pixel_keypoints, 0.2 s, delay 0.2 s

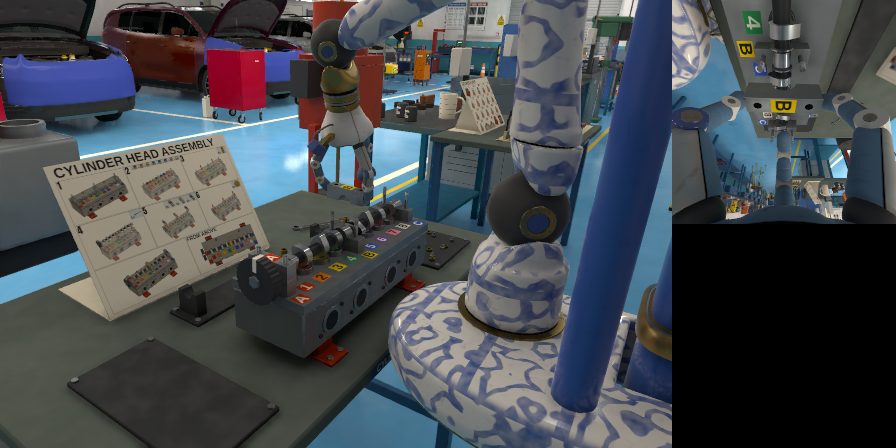R 33 -79 918, 14 80 58, -44 -47 76, 70, tips 0 -53 146, 42 27 147, -22 13 144. Base. Camera 507, 2 -93 -37

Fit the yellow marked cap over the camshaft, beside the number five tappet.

R506355495524456500506432488t500514499i488482497m500500500 B500500500
